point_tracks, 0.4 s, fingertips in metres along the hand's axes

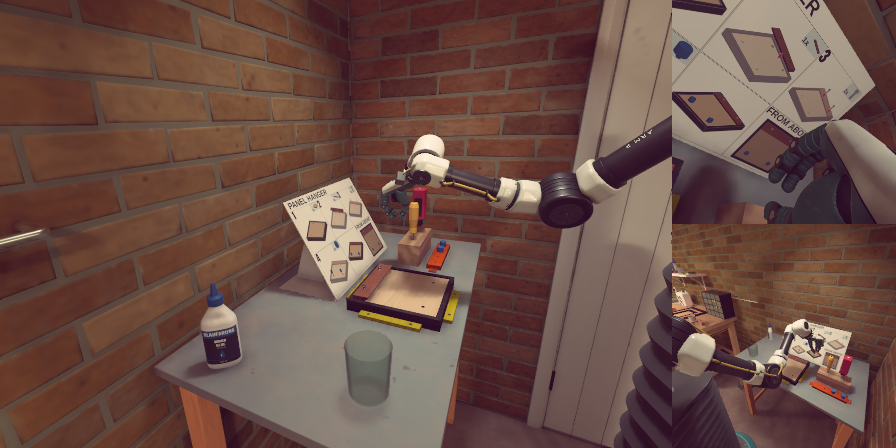R 182 -28 959, 20 84 50, -72 -22 65, 15, tips 15 32 124, 24 62 125, 7 62 125, -10 40 66, -21 39 59. Base. Camera 448, -4 -95 -30
0: (391.7, 176.9, 0.898)
1: (401.2, 214.9, 0.947)
2: (391.3, 212.5, 0.970)
3 thumb: (0.015, 0.032, 0.124)
4 index: (0.024, 0.062, 0.125)
5 middle: (0.007, 0.062, 0.125)
6 ring: (-0.010, 0.040, 0.066)
7 little: (-0.021, 0.039, 0.059)
base: (0.000, 0.000, 0.000)

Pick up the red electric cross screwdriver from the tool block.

0: (403.7, 154.3, 0.919)
1: (414.4, 187.1, 0.990)
2: (403.6, 186.0, 1.008)
3 thumb: (0.015, 0.031, 0.124)
5 middle: (0.007, 0.061, 0.125)
